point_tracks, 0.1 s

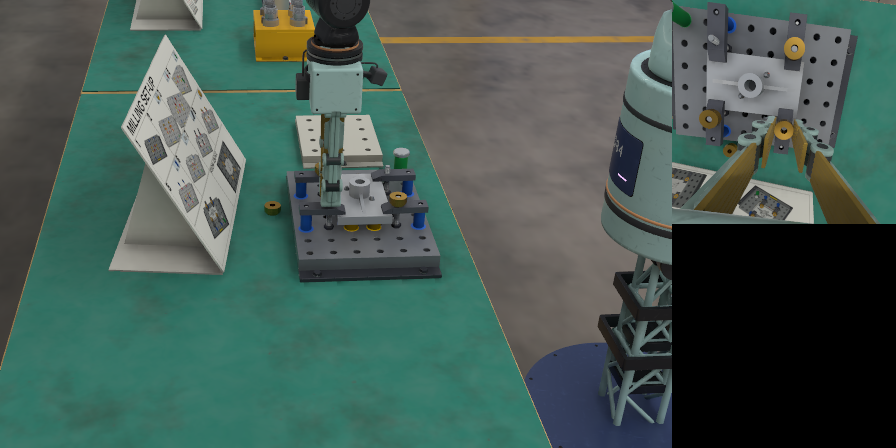R -10 -62 1695, -3 86 50, 9 51 -86, 28. Camera 904, 3 -86 -50
0: (331.3, 123.1, 1.635)
1: (327.9, 180.4, 1.716)
2: (330.3, 193.7, 1.675)

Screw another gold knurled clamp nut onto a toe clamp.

0: (331.3, 124.8, 1.636)
1: (328.7, 185.7, 1.705)
2: (329.6, 191.3, 1.688)
